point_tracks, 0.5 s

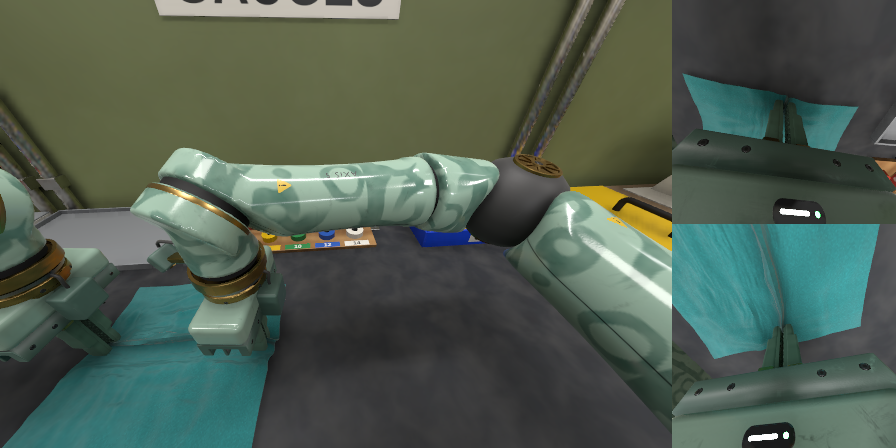R -104 155 305, 1 81 59, 1 -59 81, 2. L -313 158 300, 0 81 59, 1 -59 81, 5. Base. Head -6 36. Camera 317, 0 -81 -58
0: (235.0, 278.0, 0.234)
1: (256.2, 345.2, 0.296)
2: (260.9, 328.9, 0.314)
10: (29.6, 282.1, 0.230)
11: (109.2, 331.4, 0.311)
12: (93.3, 350.4, 0.290)
base: (0.000, 0.000, 0.000)
head: (-0.098, 0.620)

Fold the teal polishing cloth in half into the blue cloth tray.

0: (231.4, 268.3, 0.226)
1: (254.3, 339.2, 0.288)
2: (258.9, 324.2, 0.304)
10: (18.2, 272.8, 0.221)
11: (101.4, 328.1, 0.300)
12: (87.9, 343.3, 0.283)
